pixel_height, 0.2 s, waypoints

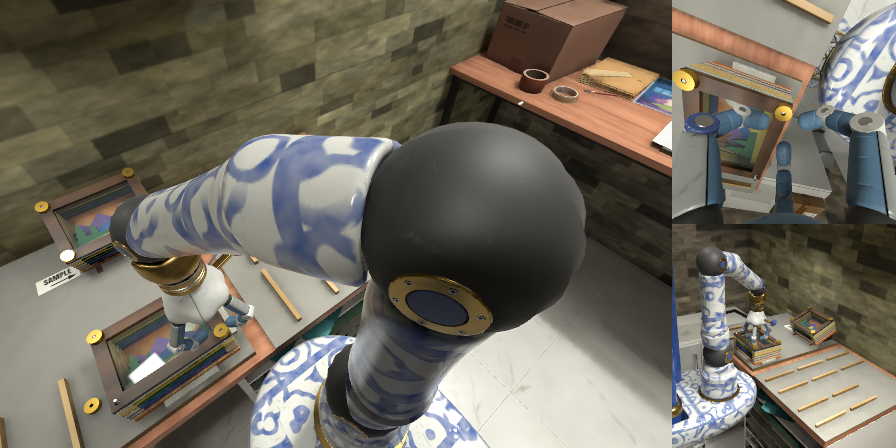R -199 526 223, 0 100 0, 48 0 -88, 36, tips 0 -26 132, 22 13 133, -23 13 132. Base. Camera 664, 0 77 64, 100 0 0

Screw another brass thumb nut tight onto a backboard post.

R216324130500472500501t500500500i500500500m501500500
